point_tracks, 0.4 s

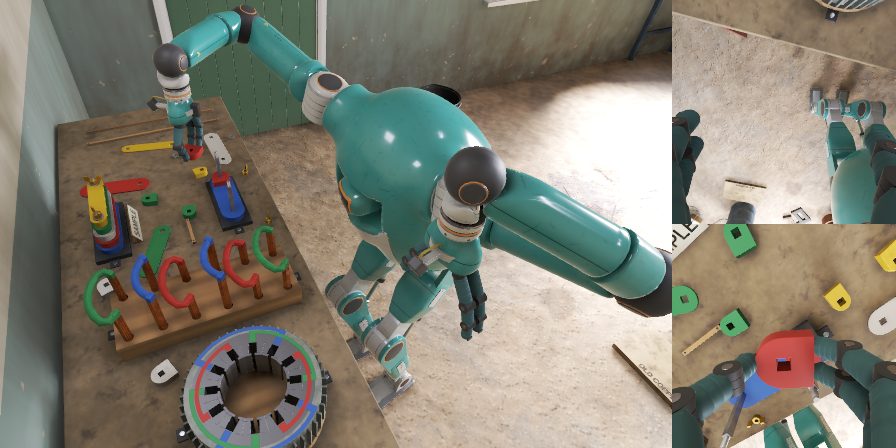R -373 -192 1170, -4 72 70, 15 -69 71, 41, tips 0 -29 145, 12 29 146, -12 29 147. L 160 110 717, -3 71 70, -56 -59 58, 126, tips 0 75 145, 12 -74 147, -12 -74 147. Base. Camera 846, 3 -71 -70
0: (179.7, 106.0, 1.086)
1: (184.4, 155.0, 1.148)
2: (193.5, 141.3, 1.192)
3: (0.000, -0.029, 0.145)
4: (0.012, 0.029, 0.146)
5: (-0.012, 0.029, 0.147)
10: (453.5, 240.2, 0.633)
11: (406.7, 263.0, 0.759)
12: (471.5, 326.4, 0.675)
13: (0.000, 0.075, 0.145)
14: (0.012, -0.074, 0.147)
15: (-0.012, -0.074, 0.147)
base: (0.000, 0.000, 0.000)

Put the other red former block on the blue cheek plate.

0: (212.0, 113.9, 1.054)
1: (221.1, 161.9, 1.122)
2: (217.6, 151.3, 1.153)
3: (0.000, -0.013, 0.141)
4: (0.012, 0.017, 0.144)
5: (-0.012, 0.016, 0.144)
10: (453.5, 240.4, 0.633)
11: (406.6, 263.1, 0.759)
12: (471.5, 326.6, 0.675)
